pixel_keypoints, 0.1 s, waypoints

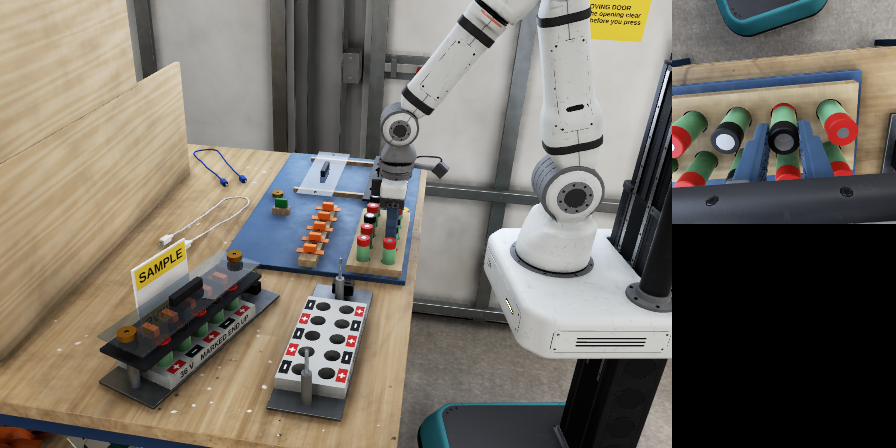R 114 10 1249, -2 88 47, -18 46 -87, 25. Camera 667, 2 -88 -47

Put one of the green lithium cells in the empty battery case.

R561386469557466462556474478
